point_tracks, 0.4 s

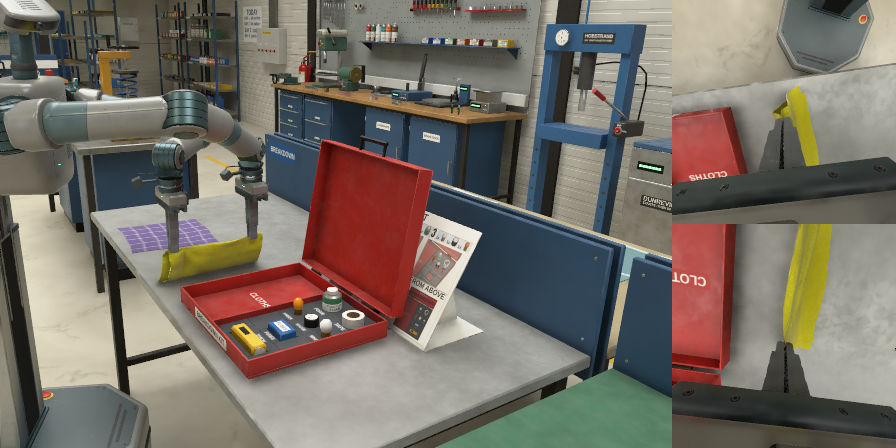R -251 31 1777, -2 95 31, -55 -27 79, 2. L -453 66 1653, -3 95 31, -54 -28 79, 2. Base. Camera 1513, 2 -95 -31
0: (250.4, 194.8, 1.740)
1: (252.8, 234.5, 1.769)
2: (249.6, 232.3, 1.786)
10: (170.3, 205.4, 1.615)
11: (171.4, 245.4, 1.662)
12: (173.9, 247.9, 1.644)
base: (0.000, 0.000, 0.000)

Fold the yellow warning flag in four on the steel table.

0: (259.3, 221.9, 1.715)
1: (261.9, 261.8, 1.743)
2: (258.4, 259.3, 1.761)
10: (178.4, 234.8, 1.591)
11: (179.6, 274.8, 1.636)
12: (182.3, 277.6, 1.619)
base: (0.000, 0.000, -0.001)
